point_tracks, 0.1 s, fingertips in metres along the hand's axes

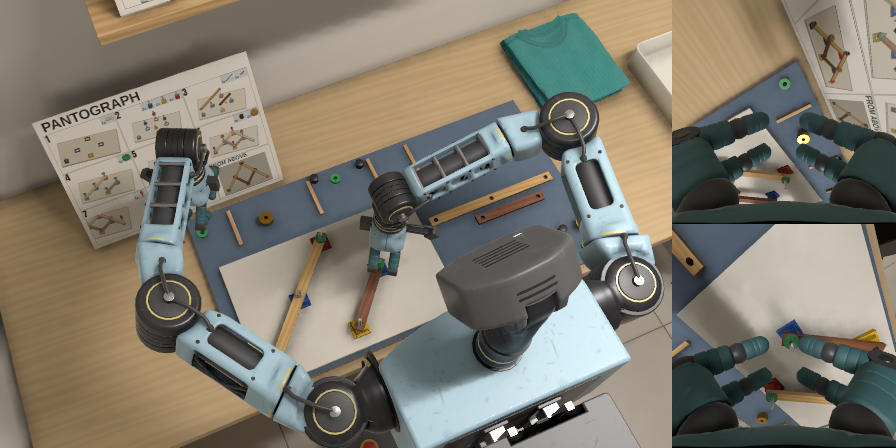R 97 52 1455, 1 44 90, -18 89 -43, 25, tips 19 -21 109, 19 20 109, -19 20 109, -19 -20 109. L -259 -31 1448, 1 43 90, 13 -89 43, 25, tips 19 21 109, 19 -21 109, -19 -20 109, -19 20 109. Base. Camera 2242, -1 -44 -90
0: (388.4, 222.9, 1.347)
1: (386.7, 239.6, 1.464)
2: (383.3, 260.5, 1.445)
3 thumb: (0.019, -0.021, 0.109)
4 index: (0.019, 0.020, 0.109)
5 middle: (-0.019, 0.020, 0.109)
6 ring: (-0.019, -0.020, 0.109)
10: (189.5, 176.5, 1.339)
11: (203.4, 196.8, 1.457)
12: (198.5, 217.5, 1.438)
13 thumb: (0.019, 0.021, 0.109)
14 index: (0.019, -0.021, 0.109)
15 middle: (-0.019, -0.020, 0.109)
16 ring: (-0.019, 0.020, 0.109)
base: (0.000, 0.000, 0.000)

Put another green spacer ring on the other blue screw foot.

0: (395.6, 221.4, 1.341)
1: (391.1, 238.6, 1.458)
2: (392.9, 259.9, 1.438)
4 index: (0.019, 0.021, 0.109)
10: (189.7, 176.4, 1.340)
11: (203.4, 196.6, 1.457)
12: (198.5, 217.5, 1.438)
13 thumb: (0.019, 0.022, 0.109)
14 index: (0.019, -0.020, 0.109)
